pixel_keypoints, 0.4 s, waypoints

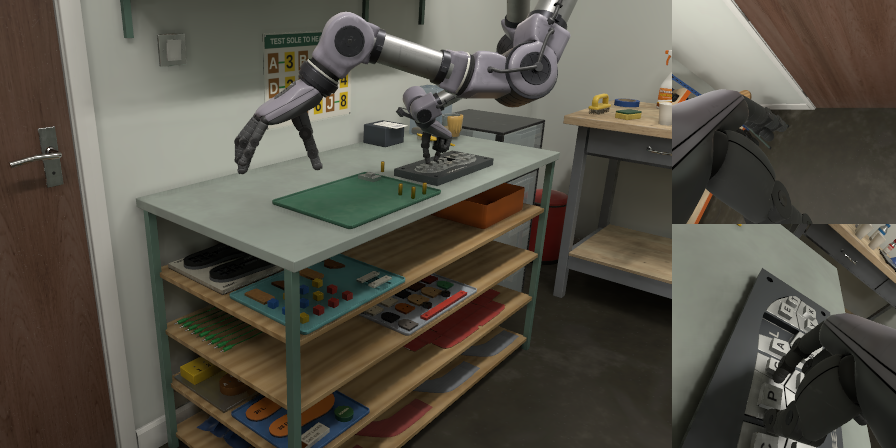R 314 -212 1985, -3 94 34, 82 -18 55, 15, tips 14 26 125, 22 67 125, 5 45 63, -12 43 56, -28 40 51. L -90 -99 993, -1 94 35, 100 -1 5, 96, tips 15 12 123, 26 -105 124, 5 -106 125, -16 -106 122, -40 -102 103. Base. Camera 1389, 1 -94 -35

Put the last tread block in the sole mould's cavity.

R590333486584389488590388485t501500500i500500500m500500508r500498507l501497507 L442296500t500500500
